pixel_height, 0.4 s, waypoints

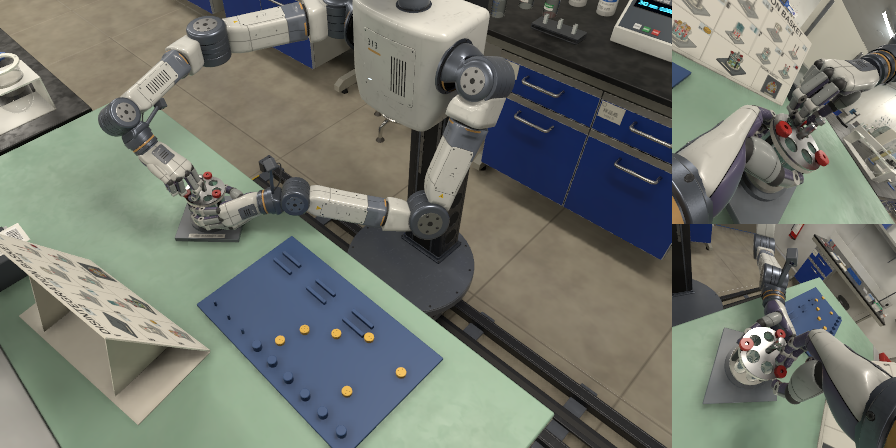R -405 885 928, 0 100 0, 89 0 -45, 27, tips 15 26 124, 24 68 125, 6 68 126, -10 40 66, -22 39 60. L -365 929 945, -80 19 56, 57 0 82, 77, tips 15 -1 125, 21 -93 126, 4 -94 126, -13 -94 122, -27 -89 109. Base. Camera 1008, -4 74 67, 100 6 0

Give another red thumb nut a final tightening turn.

R185190123499500500489t500505500i500496500m500493499r500500500l501500499 L207198078500500500485t501481500i500510501m499506500r500503500l500499500 B500500500
